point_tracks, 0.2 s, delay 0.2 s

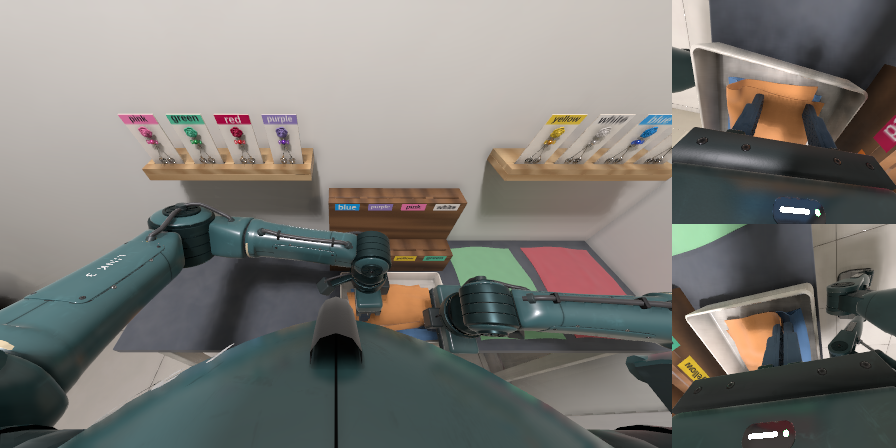R 212 221 492, 1 50 87, -1 87 -50, 2. L 62 189 532, 1 67 74, -3 -74 67, 54. Base. Head 0 48. Camera 543, 0 -67 -74
0: (456.4, 315.6, 0.388)
1: (430.3, 317.9, 0.498)
2: (432.3, 329.0, 0.486)
10: (365.8, 277.9, 0.443)
11: (359.5, 287.9, 0.557)
12: (363.0, 318.5, 0.508)
base: (0.000, 0.000, 0.000)
head: (0.000, 0.836)

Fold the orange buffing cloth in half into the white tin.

0: (456.4, 315.5, 0.388)
1: (430.4, 318.4, 0.497)
2: (432.2, 328.6, 0.487)
10: (365.2, 279.8, 0.441)
11: (358.7, 289.3, 0.555)
12: (362.8, 320.2, 0.506)
head: (-0.001, 0.833)
